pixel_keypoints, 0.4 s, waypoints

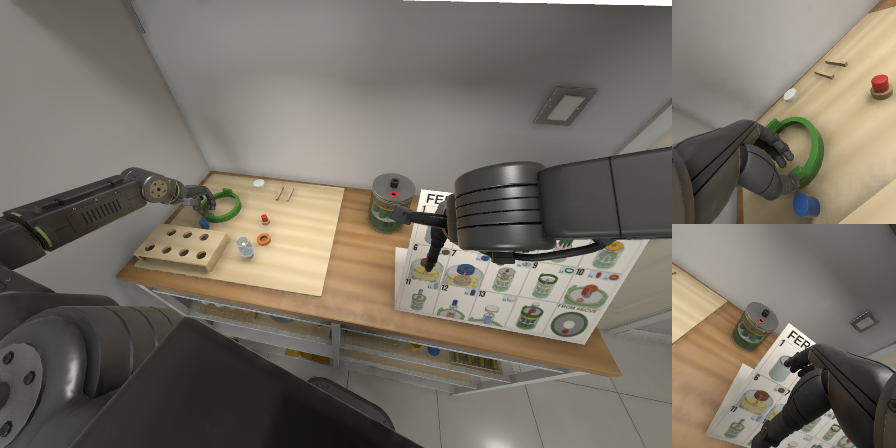R 170 33 390, 0 65 76, 41 -69 60, 81, tips 13 -10 103, 18 89 104, 3 90 105, -11 90 102, -24 88 86. L -398 -43 697, 0 65 76, -18 74 -64, 16, tips 13 -25 104, 20 -54 105, 5 -54 106, -9 -34 56, -18 -33 50. Base. Head 24 49. Camera 1423, 0 -65 -76

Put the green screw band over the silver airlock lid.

R626447500 L356440522371492515378476523t500500500i500499500m500500500r500500500l501500500 B500500500
